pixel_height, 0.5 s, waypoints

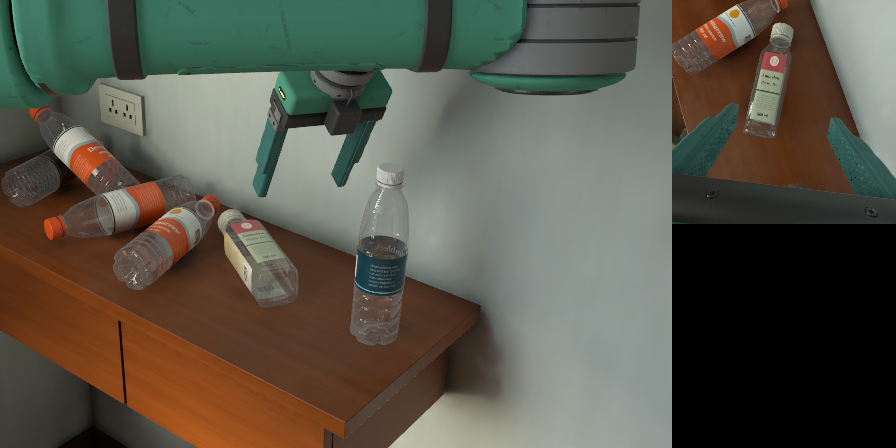R -22 443 1007, -23 90 36, 88 4 47, 100. Camera 614, 2 45 89, 100 -5 0

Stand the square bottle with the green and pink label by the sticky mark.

R263199120476507484497
